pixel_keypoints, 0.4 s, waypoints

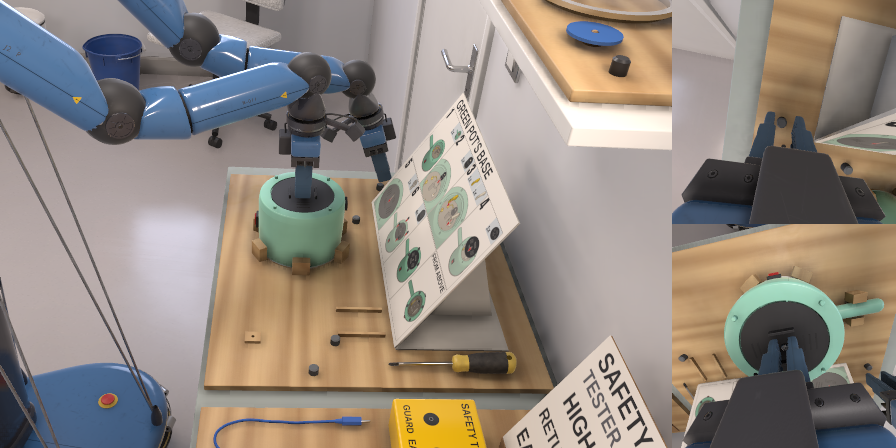R -61 -66 1323, -7 80 59, -5 -59 80, 12. L 101 -113 1544, 27 76 59, 5 60 -80, 25. Base. Camera 870, 7 -80 -59

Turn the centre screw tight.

R469359500466449504466441497 L532349500 B500499500
